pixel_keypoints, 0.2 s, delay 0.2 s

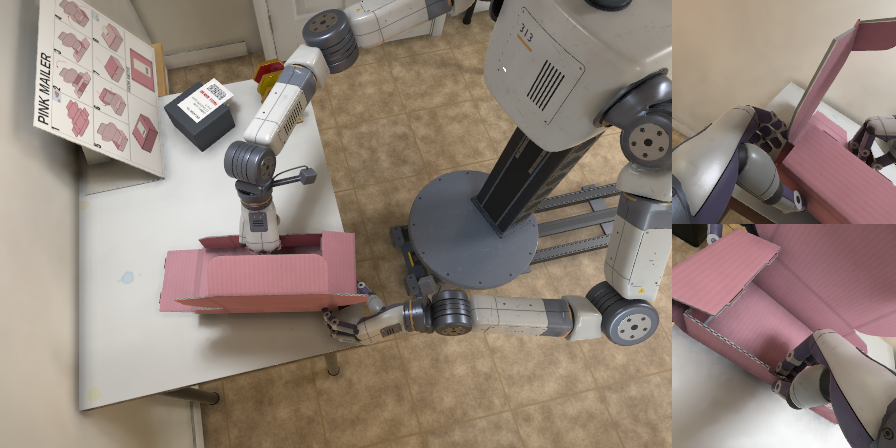R -133 35 982, 1 21 98, 3 98 -21, 0, tips 15 38 124, 22 50 125, 4 51 125, -13 50 121, -28 48 109. L 5 159 923, -73 -36 58, 63 -68 37, 69, tips 11 9 123, 25 -77 124, 4 -74 125, -13 -75 121, -28 -95 107. Camera 1761, -2 -40 -92

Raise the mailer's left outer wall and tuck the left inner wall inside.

R429507505438517505438530505t504533483i497483492m500495499r501496498l500499500 L548660505509598493490633505t506474500i493509502m500500500r500500500l500500500
